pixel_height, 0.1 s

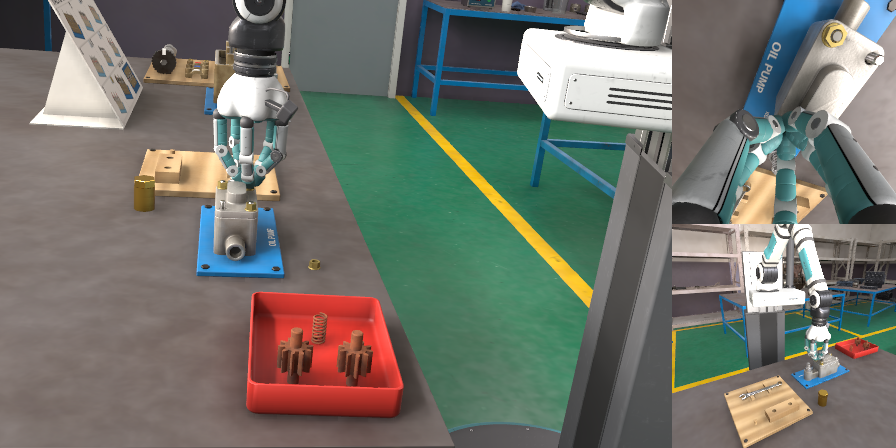R -95 348 1105, 0 100 0, -93 0 36, 3, tips 0 -10 146, 10 -6 147, 8 5 145, -3 8 146, -10 -2 145. Camera 441, 3 35 94, 100 -9 0

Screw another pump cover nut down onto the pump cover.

R249178087500552500497t500506497i492506495m493497497r504491495l507501497
